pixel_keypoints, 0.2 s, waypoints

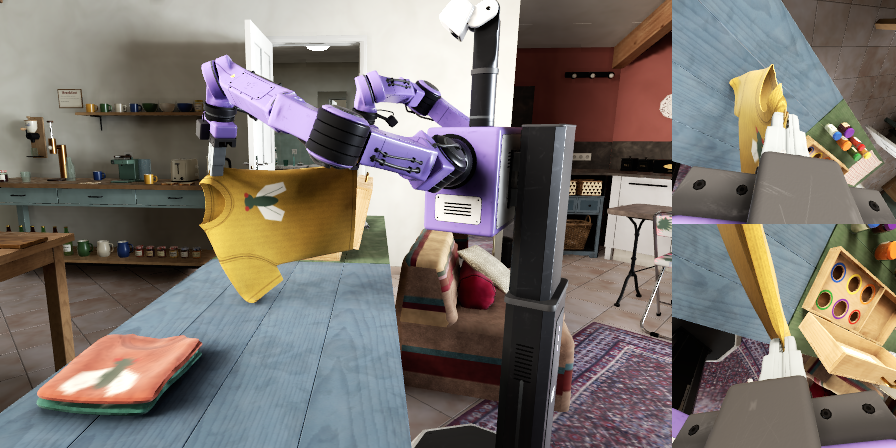R 47 -166 1237, -19 87 46, -51 -49 71, 4. L -278 -126 1029, -20 86 47, -51 -50 70, 4. Base. Camera 1197, 0 -98 -19

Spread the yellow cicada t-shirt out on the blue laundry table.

R521338506513402507506395509 L389330469378401473384411470 B500500500
